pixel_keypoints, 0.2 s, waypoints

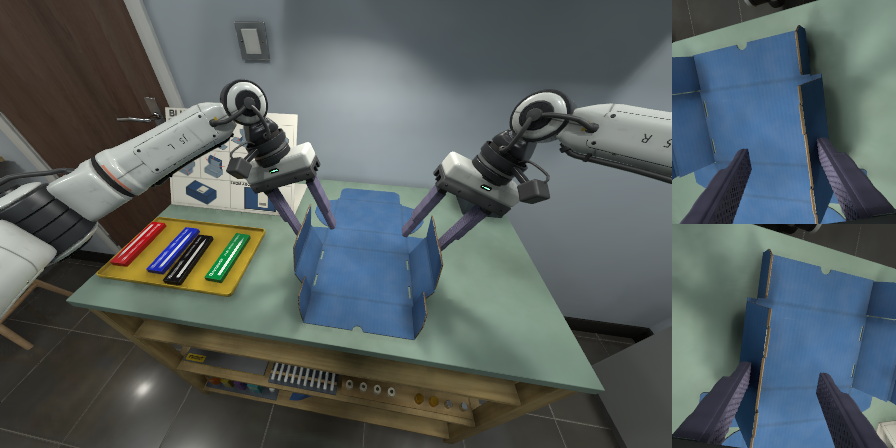R 181 26 496, -37 65 66, -92 -37 -15, 70. L -47 3 522, 37 73 58, -92 18 35, 71. Base. Head 10 42. Camera 1319, 0 -74 -67

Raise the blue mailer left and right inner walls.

R644452489623529487586511501 L438428503444502503479496518 B500500500
